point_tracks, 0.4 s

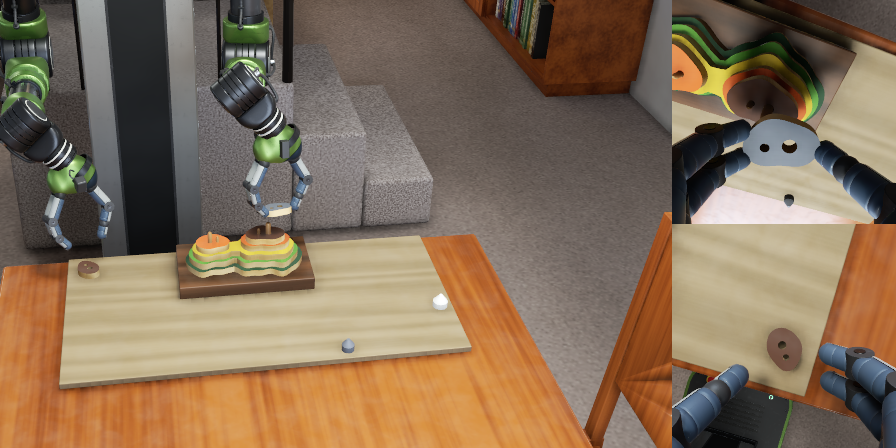R -471 21 1812, 10 95 30, -85 24 -48, 53, tips 0 -35 146, 12 34 147, -12 34 147. L -106 -35 1799, 0 94 35, 91 -14 38, 46, tips 0 31 145, 12 -33 146, -12 -32 146. Camera 1096, 4 -84 -54
0: (70.4, 172.3, 1.776)
1: (100.7, 229.8, 1.829)
2: (62.8, 239.3, 1.795)
3: (0.000, -0.035, 0.146)
4: (0.012, 0.034, 0.147)
5: (-0.012, 0.034, 0.147)
10: (276.5, 141.4, 1.757)
11: (294.3, 201.6, 1.812)
12: (261.1, 206.5, 1.786)
13: (0.000, 0.031, 0.145)
14: (0.012, -0.033, 0.146)
15: (-0.012, -0.032, 0.146)

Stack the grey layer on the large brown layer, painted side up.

0: (70.4, 172.2, 1.777)
1: (100.7, 229.8, 1.829)
2: (62.9, 239.2, 1.795)
3: (0.000, -0.036, 0.146)
10: (264.2, 153.9, 1.733)
11: (277.7, 211.5, 1.798)
12: (249.9, 210.9, 1.795)
13: (0.000, 0.019, 0.142)
14: (0.012, -0.022, 0.144)
15: (-0.012, -0.022, 0.144)
